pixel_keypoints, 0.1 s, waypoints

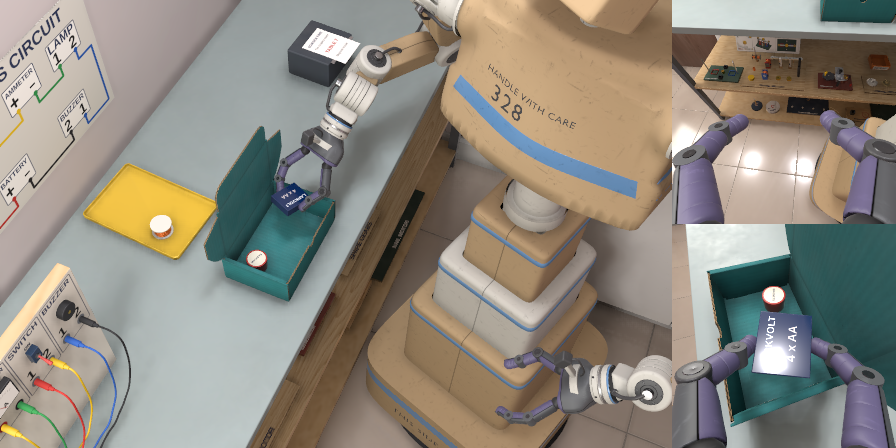R -85 -56 1608, -53 82 22, -71 -57 41, 46, tips 0 -32 146, 0 31 146. L 286 271 1345, -80 14 59, 27 -79 56, 70, tips 0 43 146, 0 -43 146. Base. Camera 1383, 0 -58 -82

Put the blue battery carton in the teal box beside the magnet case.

R472408475447492488432467486t500514497i500480494 L740737500674703501666779499t500501500i500500500 B500500501
